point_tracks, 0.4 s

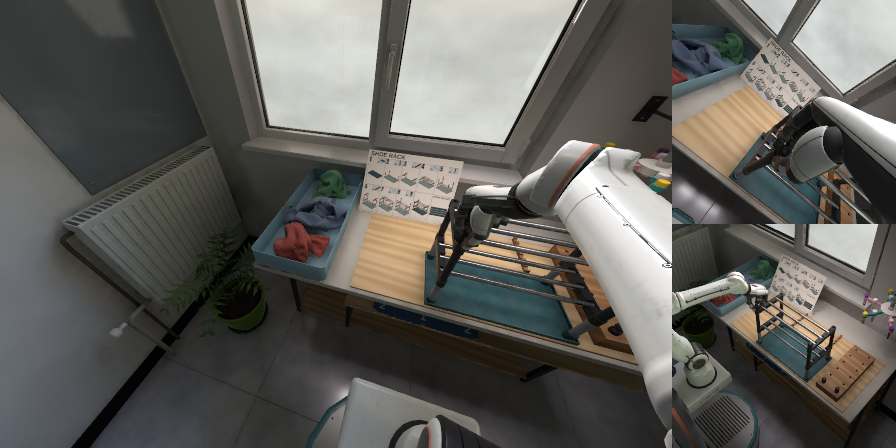R 325 37 563, 4 72 69, 16 -68 71, 11, tips 22 48 176, 33 79 177, 9 82 178, -14 61 79, -31 59 72. Base. Camera 730, 0 -74 -68
0: (483.9, 199.6, 0.481)
1: (465.6, 242.2, 0.552)
2: (462.6, 233.1, 0.574)
3: (0.022, 0.048, 0.176)
4: (0.033, 0.079, 0.177)
5: (0.009, 0.082, 0.178)
6: (-0.014, 0.061, 0.079)
7: (-0.031, 0.059, 0.072)
base: (0.000, 0.000, 0.000)

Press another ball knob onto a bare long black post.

0: (484.2, 199.2, 0.481)
1: (466.1, 242.4, 0.551)
2: (462.6, 232.3, 0.575)
3: (0.022, 0.047, 0.176)
4: (0.034, 0.081, 0.177)
5: (0.009, 0.084, 0.178)
6: (-0.015, 0.061, 0.079)
7: (-0.030, 0.059, 0.073)
